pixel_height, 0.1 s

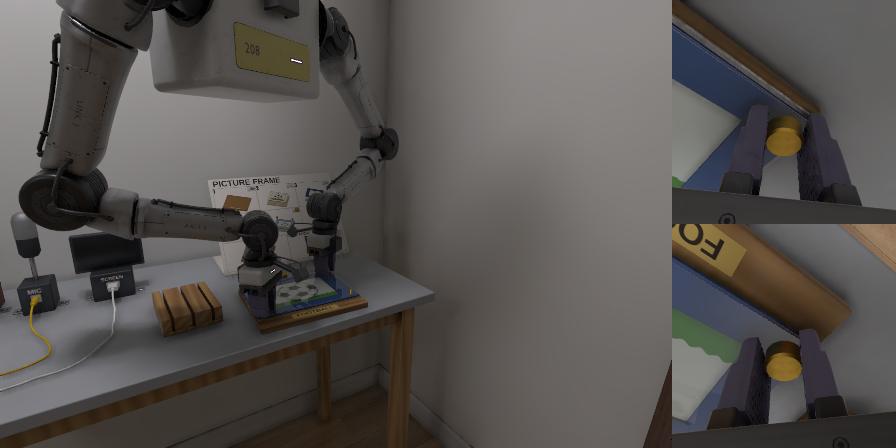R -159 361 694, 0 100 0, -28 0 -96, 24. L -33 360 926, 0 100 0, 55 1 84, 25. Base. Camera 398, 0 25 97, 100 0 0

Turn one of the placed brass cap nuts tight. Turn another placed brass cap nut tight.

R262306037500537500476 L324266038500538500476 B500500500
